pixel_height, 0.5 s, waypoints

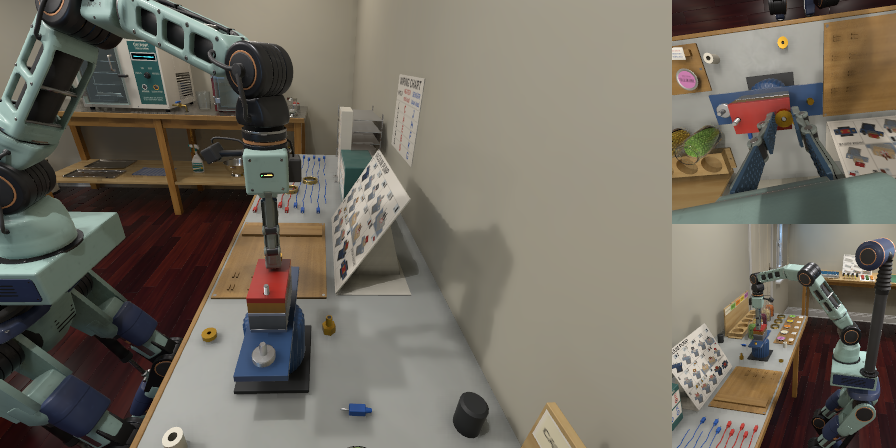R -100 295 453, 0 100 -1, -19 1 98, 27. Base. Camera 514, 2 47 88, 100 -3 0

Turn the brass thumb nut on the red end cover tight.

R272249220499486500510 B500500500
